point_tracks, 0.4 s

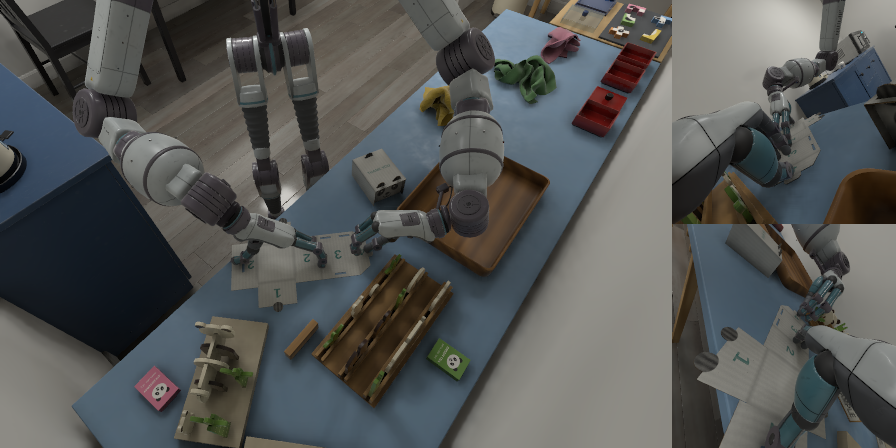R -137 99 938, 1 74 67, 100 -2 1, 119, tips 21 -45 130, 30 160 130, 6 160 131. L 68 52 927, -55 52 65, 82 21 53, 13, tips 22 -41 154, 30 -75 154, 6 -75 154. Base. Camera 1631, 0 -56 -83
0: (273.1, 227.2, 0.858)
1: (250.4, 264.0, 0.938)
2: (307.5, 262.8, 0.939)
3: (0.021, -0.045, 0.130)
4: (0.030, 0.160, 0.130)
5: (0.006, 0.160, 0.131)
10: (395.8, 218.2, 0.849)
11: (368.4, 246.0, 0.936)
12: (357.6, 243.5, 0.918)
13: (0.022, -0.041, 0.154)
14: (0.030, -0.075, 0.154)
15: (0.006, -0.075, 0.154)
base: (0.000, 0.000, 0.000)

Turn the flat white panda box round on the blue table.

0: (273.3, 227.5, 0.859)
1: (250.3, 264.2, 0.939)
2: (307.3, 263.1, 0.940)
3: (0.022, -0.045, 0.129)
4: (0.031, 0.159, 0.132)
10: (395.4, 218.4, 0.850)
11: (368.1, 246.2, 0.936)
12: (357.3, 243.7, 0.918)
13: (0.022, -0.041, 0.153)
14: (0.030, -0.075, 0.155)
